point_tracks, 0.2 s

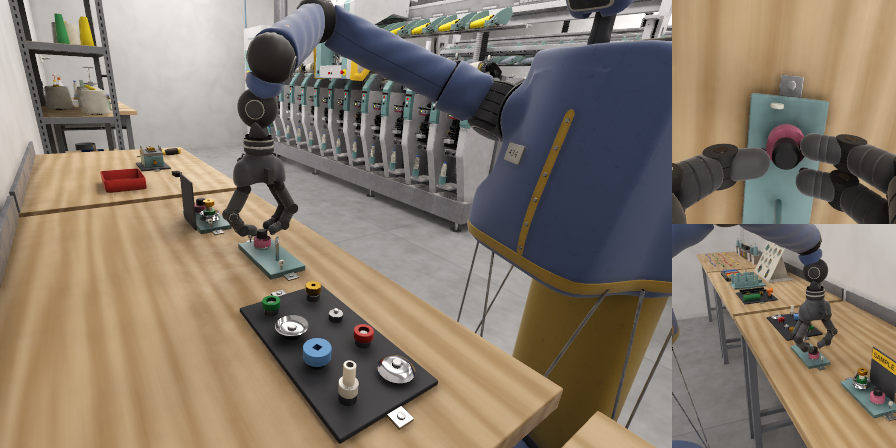R -165 19 817, -4 93 36, 79 -19 58, 22, tips 0 -23 158, 15 22 160, -15 21 159. Camera 365, 5 -93 -36
0: (258.9, 178.8, 0.774)
1: (251.9, 233.5, 0.805)
2: (269.0, 229.8, 0.829)
3: (0.000, -0.023, 0.158)
4: (0.015, 0.022, 0.160)
5: (-0.015, 0.021, 0.159)

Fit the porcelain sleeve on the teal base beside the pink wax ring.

0: (258.6, 174.0, 0.769)
1: (251.3, 229.3, 0.800)
2: (269.0, 225.5, 0.825)
3: (0.000, -0.023, 0.159)
5: (-0.015, 0.022, 0.160)
